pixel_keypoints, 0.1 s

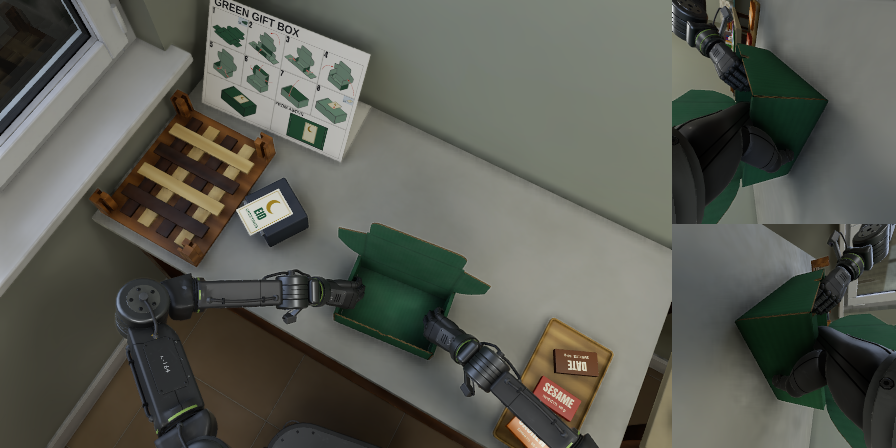R 236 229 1300, 20 -18 96, -93 -36 13, 5, tips 11 29 104, 18 46 103, 4 47 104, -10 47 101, -23 48 92. L 28 154 1334, 19 -19 96, -93 -36 11, 4, tips 10 -31 103, 15 -48 104, 4 -48 104, -11 -49 101, -23 -48 92. Base. Camera 1316, 0 -38 -93

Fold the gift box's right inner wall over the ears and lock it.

R608683499606650501598646498t505529485i499491496m500497498r500498500l500498499 L500621503507594502515597503t504474487i502514494m500507497r500502499l500501500 B500500500
